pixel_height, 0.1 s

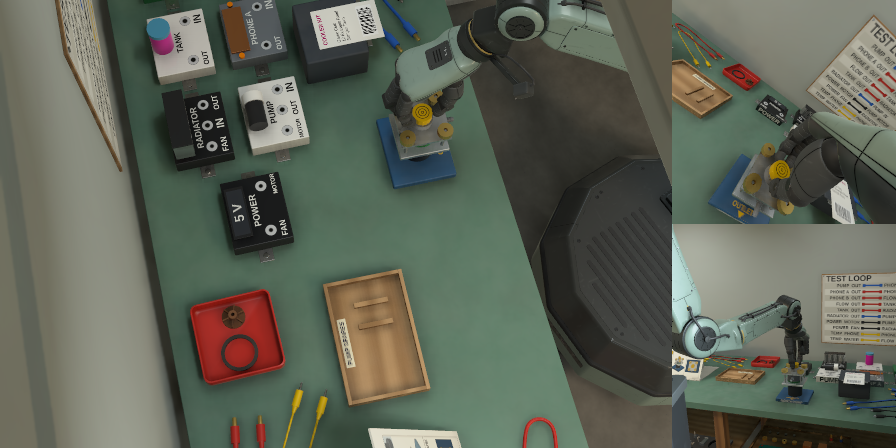R 151 1443 733, 0 100 0, -98 0 -19, 27, tips 20 33 149, 30 79 151, 8 79 150, -13 48 80. Base. Camera 1591, 1 94 35, 100 -1 0

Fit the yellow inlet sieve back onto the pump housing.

R422110148500500500485t500508498i500494498m500496498r500500499 B500500500
